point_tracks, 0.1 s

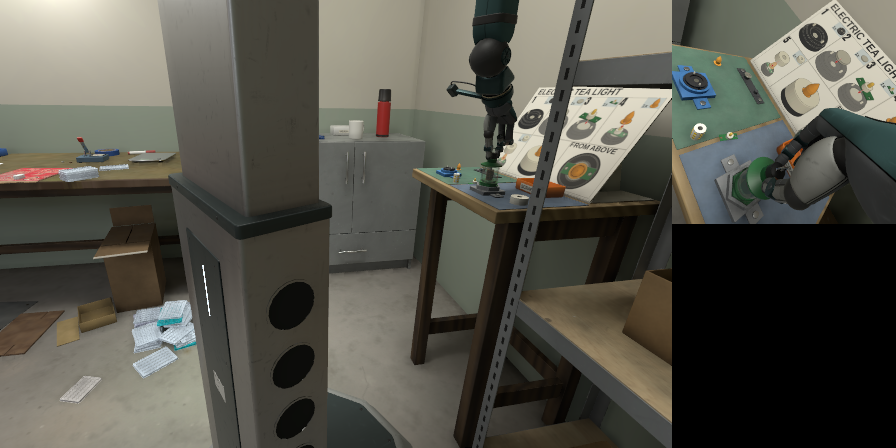R 394 -176 846, -2 93 36, 81 -20 56, 10, tips 17 28 124, 16 62 125, 6 45 78. Base. Camera 1034, 2 -93 -36
0: (502.6, 101.3, 0.803)
1: (489.9, 152.9, 0.837)
2: (496.5, 151.9, 0.854)
3: (0.017, 0.028, 0.124)
4: (0.016, 0.062, 0.125)
5: (0.006, 0.045, 0.078)
base: (0.000, 0.000, 0.000)

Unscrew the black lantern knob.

0: (502.6, 101.1, 0.803)
1: (491.1, 152.6, 0.840)
2: (495.5, 152.0, 0.851)
3: (0.016, 0.041, 0.121)
4: (0.018, 0.048, 0.122)
